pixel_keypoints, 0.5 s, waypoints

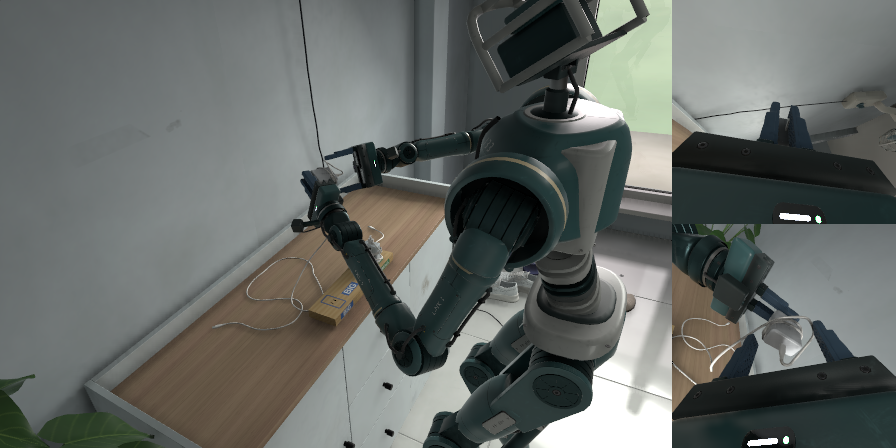R -5 -126 1213, -89 29 -35, -24 -95 -19, 78. L -73 -112 1193, -46 -67 59, 20 -72 -66, 14. Base. Camera 809, -8 -86 -50

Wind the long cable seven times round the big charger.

R539407496499451515496397483 L488481499468429503467438496 B500500500
